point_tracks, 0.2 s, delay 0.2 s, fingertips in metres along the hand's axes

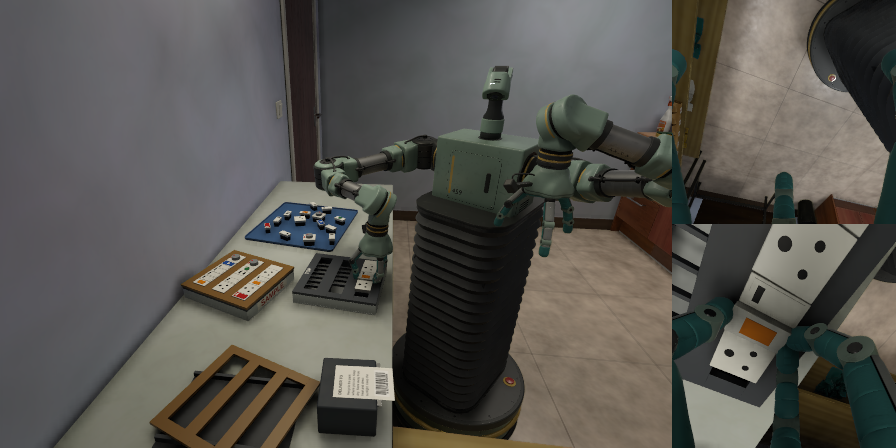R 108 156 1077, -3 89 45, 97 14 -22, 28, tips 0 -48 148, 6 7 145, -6 7 145. L 434 18 799, 1 90 43, -70 -30 65, 142, tips 0 82 147, 71 -41 147, -71 -41 147. Base. Camera 658, -1 -90 -43
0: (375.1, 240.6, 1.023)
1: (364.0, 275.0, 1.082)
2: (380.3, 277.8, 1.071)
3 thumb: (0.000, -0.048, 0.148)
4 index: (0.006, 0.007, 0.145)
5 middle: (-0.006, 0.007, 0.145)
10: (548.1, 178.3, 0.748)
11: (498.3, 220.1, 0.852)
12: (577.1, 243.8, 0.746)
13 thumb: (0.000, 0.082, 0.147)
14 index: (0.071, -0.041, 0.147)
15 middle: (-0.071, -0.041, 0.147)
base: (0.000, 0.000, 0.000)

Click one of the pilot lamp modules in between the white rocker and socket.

0: (374.8, 240.4, 1.023)
1: (361.0, 274.3, 1.084)
2: (383.1, 278.0, 1.070)
3 thumb: (0.000, -0.071, 0.146)
4 index: (0.012, 0.011, 0.145)
5 middle: (-0.012, 0.011, 0.145)
10: (548.0, 178.3, 0.748)
11: (498.2, 220.1, 0.852)
12: (577.0, 243.8, 0.746)
